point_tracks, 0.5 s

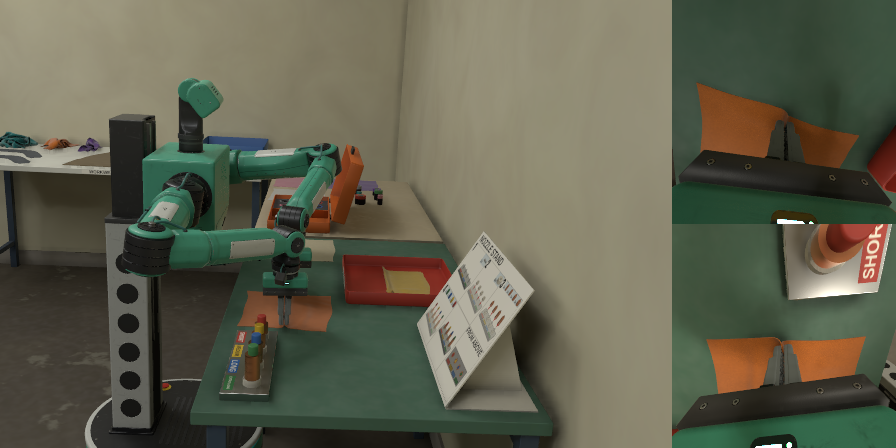R -133 244 1740, -5 96 26, -99 -2 -12, 3. L -130 187 1945, -5 96 26, 99 2 12, 2. Base. Camera 713, 5 -96 -26
0: (284.5, 274.1, 1.708)
1: (287.3, 318.5, 1.741)
2: (278.3, 318.4, 1.739)
10: (290.8, 248.4, 1.914)
11: (293.2, 288.6, 1.947)
12: (285.4, 288.5, 1.944)
base: (0.000, 0.000, 0.000)

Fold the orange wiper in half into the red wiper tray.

0: (285.1, 260.8, 1.699)
1: (288.5, 305.7, 1.733)
2: (278.5, 305.6, 1.729)
10: (291.4, 236.5, 1.905)
11: (293.5, 277.0, 1.938)
12: (286.5, 277.0, 1.936)
